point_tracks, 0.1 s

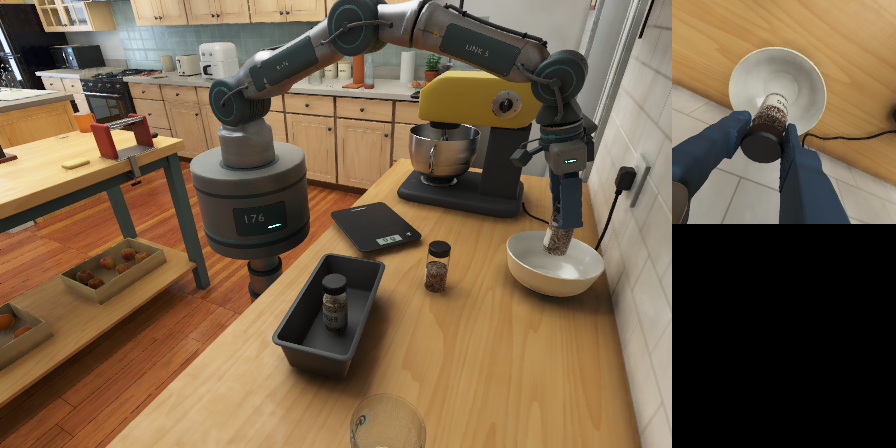R 433 -23 692, 28 87 41, 27 -48 84, 41. Camera 491, -3 -87 -50
0: (560.7, 151.1, 0.643)
1: (566.6, 218.5, 0.666)
2: (558.5, 204.0, 0.718)

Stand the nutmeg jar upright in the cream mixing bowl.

0: (556.7, 167.3, 0.657)
1: (562.2, 231.4, 0.684)
2: (555.6, 218.6, 0.728)
